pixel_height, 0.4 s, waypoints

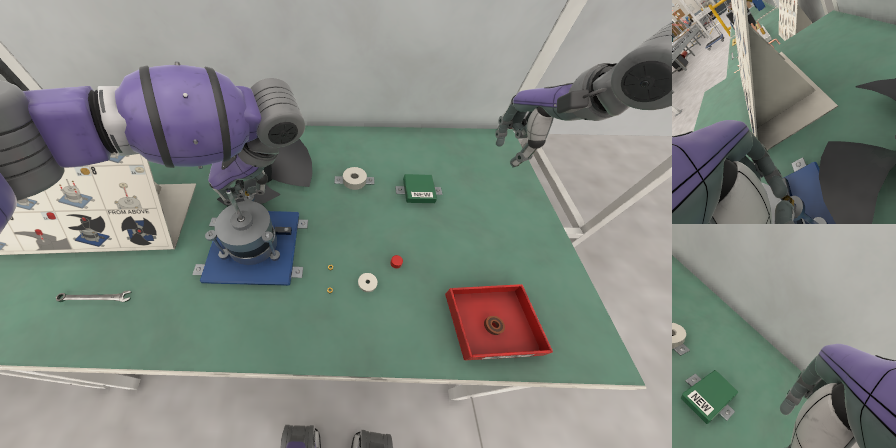R 304 335 394, 0 100 0, -15 0 99, 22, tips 15 21 124, 15 73 126, 7 43 74, -10 40 66. L -179 437 373, 5 100 5, 100 -5 6, 0, tips 18 -35 106, 19 -55 108, 6 -44 68, -10 -41 61. Base. Head 4 55. Camera 537, 0 82 57, 100 0 0

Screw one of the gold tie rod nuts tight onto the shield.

R508148202t500500500i500499500m500500499r500500500 L246196098500500500501t500498498i500502499m500500501r500500500
